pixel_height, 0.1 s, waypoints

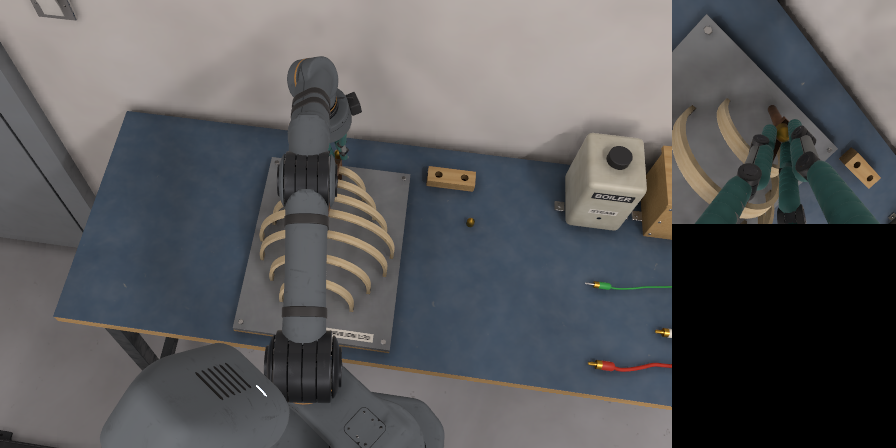R -1 1274 854, 15 98 14, 15 -16 97, 17. Base. Camera 1400, 0 88 47, 100 0 0

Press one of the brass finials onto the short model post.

R337150126500499501483 B500501500
